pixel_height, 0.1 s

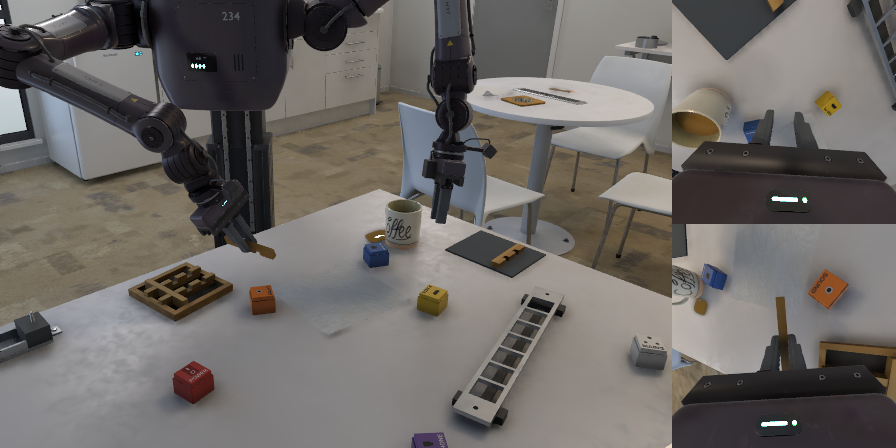R -171 543 1068, 48 87 15, -50 40 -77, 11. L 221 508 1135, -10 97 -21, 10 -20 -98, 29. Base. Camera 640, 1 42 91, 100 -1 0

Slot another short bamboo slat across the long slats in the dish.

R220248090485504510489 L449218125508485493500 B500500500
